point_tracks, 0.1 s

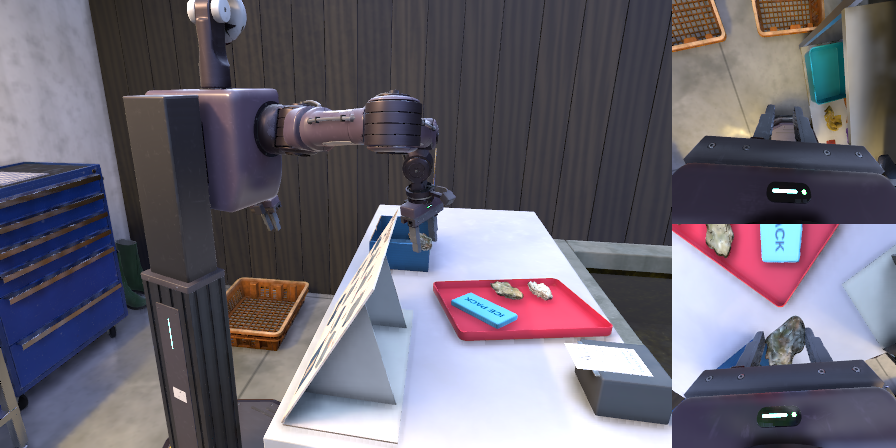R 230 46 1119, 17 89 43, -74 40 -54, 56. L -230 11 1614, 29 86 43, 84 -2 -53, 26. Base. Camera 1342, -2 -95 -31
0: (420.1, 198.3, 1.068)
1: (433.1, 234.8, 1.139)
2: (414.6, 247.1, 1.098)
10: (261.3, 197.5, 1.563)
11: (277.9, 225.9, 1.602)
12: (268.3, 226.1, 1.627)
base: (0.000, 0.000, 0.000)

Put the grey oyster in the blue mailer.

0: (402.4, 195.0, 1.093)
1: (413.0, 230.7, 1.168)
2: (399.7, 242.1, 1.126)
10: (261.3, 197.5, 1.563)
11: (277.9, 225.8, 1.602)
12: (268.3, 226.1, 1.627)
